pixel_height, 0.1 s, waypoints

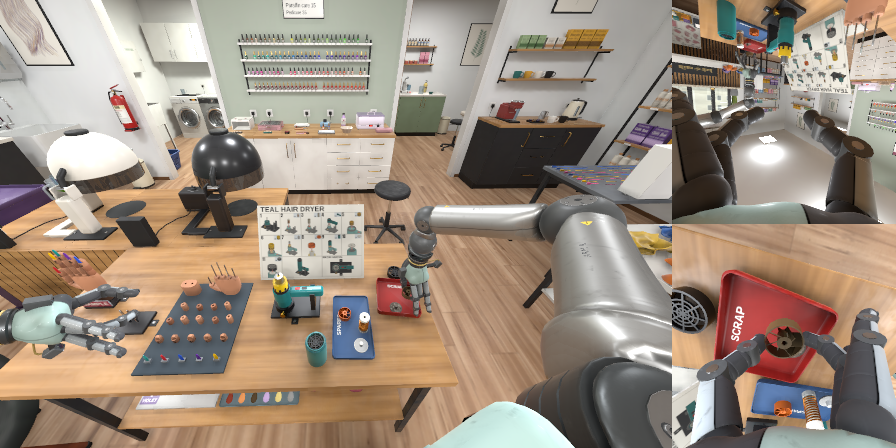R 257 665 498, 1 100 -1, 33 -2 -94, 35, tips 0 -27 144, 23 84 143, 0 26 146, -23 78 145. L -454 434 291, 78 35 52, -56 0 83, 44, tips 0 31 145, 23 -101 131, 0 -30 147, -23 -101 131. Base. Head -24 36. Camera 728, 0 59 80, 100 0 0

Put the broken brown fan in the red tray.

R407292053500500500486t500543476i500505497m500441453r500500500 L128303294501501499501t500500500i500498498m500500500r500498498 B500500500 E501500
